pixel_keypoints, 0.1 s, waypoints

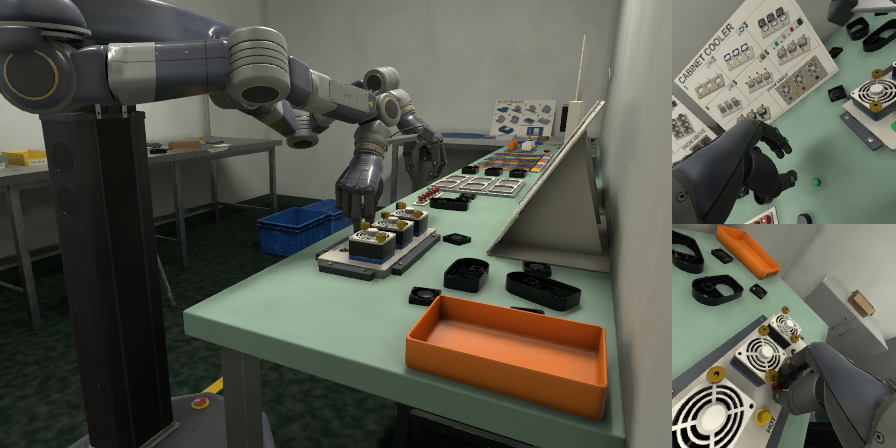R 57 9 874, 0 97 26, -35 24 -91, 6, tips 15 35 125, 24 56 126, 6 56 125, -10 40 66, -21 39 59. L 198 -113 1077, -1 97 26, -88 -13 45, 24, tips 15 -27 124, 23 -66 125, 6 -67 126, -10 -40 66, -22 -39 59. Base. Camera 267, 0 -97 -26

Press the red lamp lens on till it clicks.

R531410500530504497527508503t501511497i499494498m500496499r500500497l501500497 L587346499576424498592427501t501499500i501500500m500500500r500500499l500500499 B500500500
